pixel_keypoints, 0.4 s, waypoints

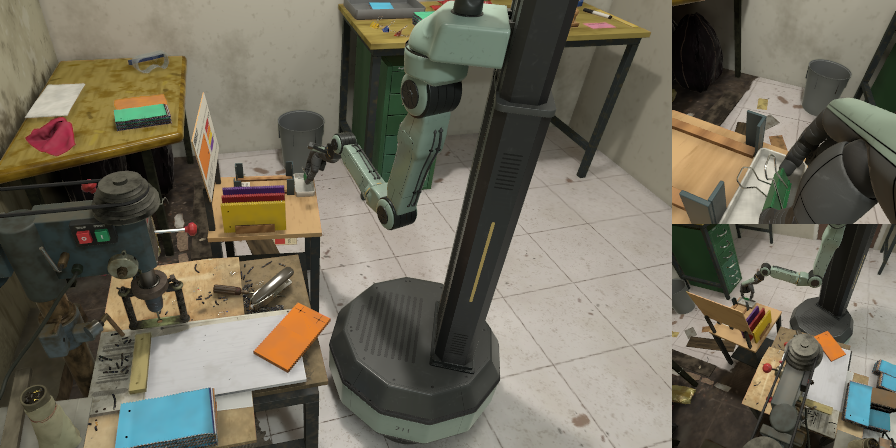R -108 -183 1872, -45 74 51, -13 -61 78, 25, tips 19 25 148, 20 85 150, 8 54 76, -14 52 67. Base. Camera 1561, 3 -79 -62

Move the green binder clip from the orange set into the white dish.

R485396508472437512472431505t500508499i501492499m500500501r500500500 B500500500
